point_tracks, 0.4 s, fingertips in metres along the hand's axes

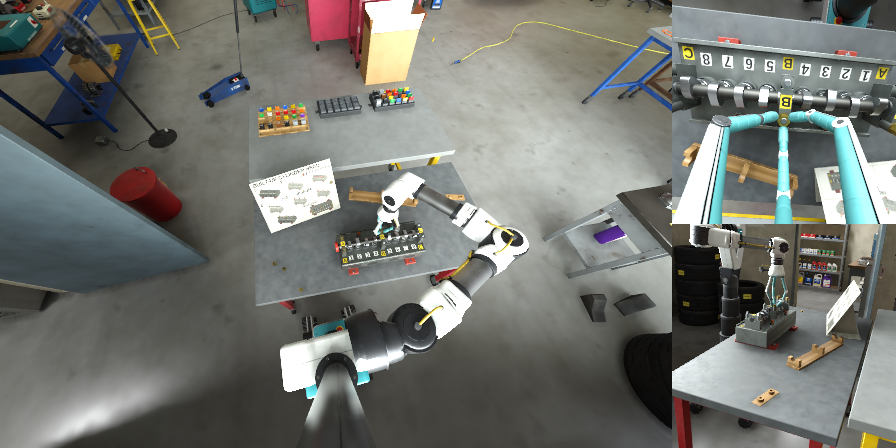R 213 28 1057, 0 46 89, -97 -21 12, 18, tips 0 -17 199, 12 8 199, -13 6 200. Base. Camera 1136, 0 -46 -89
0: (385.1, 216.7, 0.951)
1: (384.2, 229.9, 1.055)
2: (376.2, 228.2, 1.059)
3 thumb: (0.000, -0.017, 0.199)
4 index: (0.012, 0.008, 0.199)
5 middle: (-0.013, 0.006, 0.200)
base: (0.000, 0.000, 0.000)

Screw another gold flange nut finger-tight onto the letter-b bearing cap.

0: (385.0, 216.9, 0.951)
1: (383.0, 226.3, 1.064)
2: (377.3, 232.1, 1.050)
3 thumb: (0.000, -0.018, 0.199)
4 index: (0.014, 0.009, 0.199)
5 middle: (-0.015, 0.008, 0.200)
